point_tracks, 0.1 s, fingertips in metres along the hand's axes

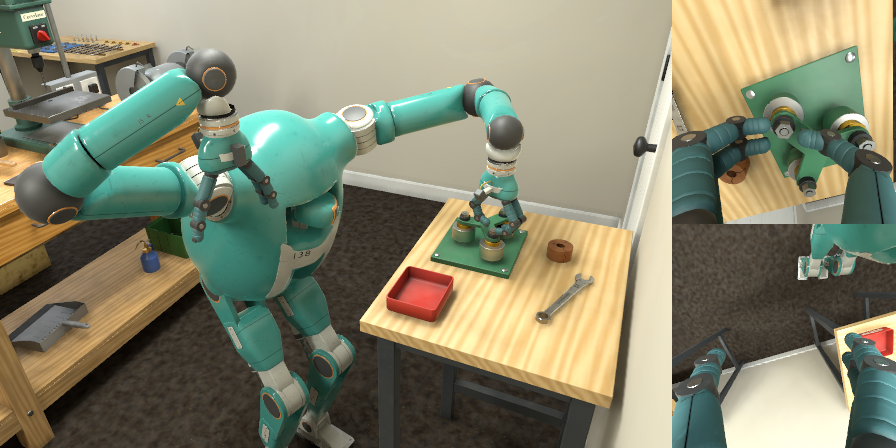R -168 -15 903, 5 86 50, 68 -40 62, 126, tips 0 -75 146, 12 74 147, -12 74 147. L 361 12 1240, 5 86 51, -63 -37 68, 25, tips 0 22 130, 12 -21 130, -12 -21 131. Base. Camera 1591, -5 -86 -50
0: (222.7, 146.6, 0.843)
1: (197.5, 231.9, 0.858)
2: (267.3, 197.7, 0.948)
3 thumb: (0.000, -0.075, 0.146)
4 index: (0.012, 0.074, 0.147)
5 middle: (-0.012, 0.074, 0.147)
10: (498.3, 181.2, 1.179)
11: (484.6, 224.6, 1.256)
12: (501.0, 232.1, 1.225)
13 thumb: (0.000, 0.022, 0.130)
14 index: (0.012, -0.021, 0.130)
15 middle: (-0.012, -0.021, 0.131)
base: (0.000, 0.000, 0.000)

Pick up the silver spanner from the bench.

0: (222.7, 146.7, 0.843)
1: (197.5, 231.9, 0.858)
2: (267.3, 197.7, 0.948)
10: (498.7, 178.2, 1.175)
11: (484.9, 221.9, 1.252)
12: (501.3, 229.3, 1.221)
15 middle: (-0.012, -0.020, 0.130)
